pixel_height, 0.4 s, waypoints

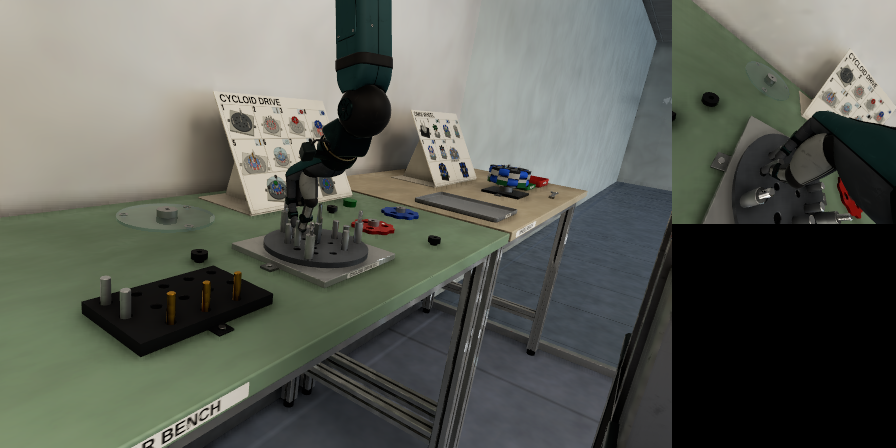R -39 224 777, -2 100 3, -58 -4 81, 1, tips 15 35 124, 17 57 125, 7 45 63. Base. Camera 297, 3 27 96, 99 -12 0

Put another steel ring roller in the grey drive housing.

R298221073500500500500t501510497i502490496m500500500
